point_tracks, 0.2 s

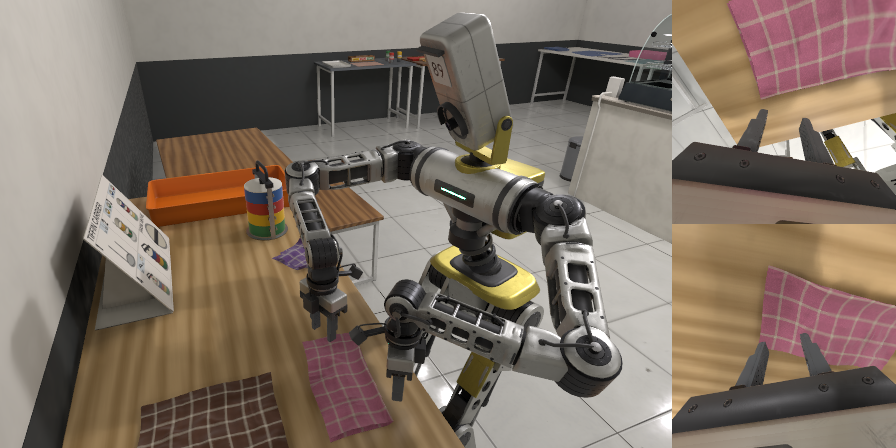R -28 245 994, 0 88 47, 67 35 -66, 45. L 125 320 858, 1 88 47, 18 -47 86, 45. Base. Camera 760, 0 -88 -48
0: (321.8, 286.4, 0.937)
1: (313.9, 321.3, 1.015)
2: (332.1, 335.7, 0.972)
10: (401.1, 337.6, 0.801)
11: (398.1, 370.2, 0.886)
12: (396.2, 396.0, 0.829)
base: (0.000, 0.000, 0.000)

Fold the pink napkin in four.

0: (317.3, 290.8, 0.925)
1: (310.8, 325.1, 1.005)
2: (326.6, 341.2, 0.959)
10: (398.8, 336.8, 0.804)
11: (394.4, 369.1, 0.890)
12: (395.8, 395.1, 0.833)
